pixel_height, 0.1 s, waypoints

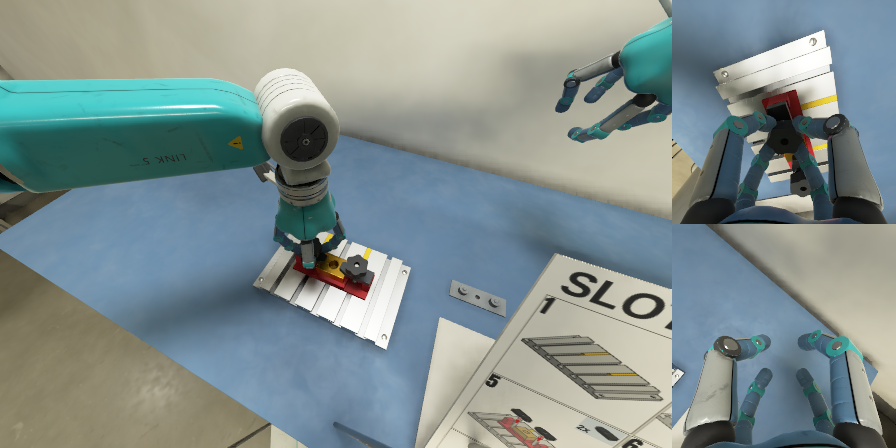R 337 167 318, 6 86 50, 88 20 -44, 43, tips 0 -28 123, 28 0 123, 0 28 123, -28 0 123. L -40 332 211, -1 100 -1, -4 1 100, 27, tips 0 21 122, 20 0 122, 0 -20 121, -21 0 122. Base. Head -6 52. Camera 410, 0 79 61, 100 0 0

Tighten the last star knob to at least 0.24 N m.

R586112244498500500500t500500499i500500500m500500500r500500500 L310246078500576499485t500491496i486500493m500515493r514500494 B500500500 E499497
